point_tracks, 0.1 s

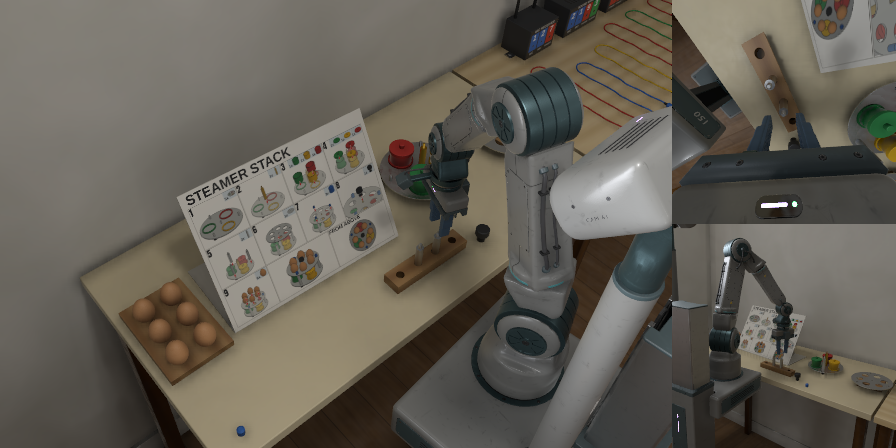R 210 -2 1436, 0 66 75, -33 -71 62, 34. Base. Camera 1187, 0 -66 -75
0: (445.2, 180.5, 1.346)
1: (444.2, 231.6, 1.419)
2: (433.1, 212.9, 1.453)
base: (0.000, 0.000, 0.000)

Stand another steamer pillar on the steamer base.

0: (444.9, 181.9, 1.349)
1: (443.9, 233.0, 1.422)
2: (432.9, 214.3, 1.456)
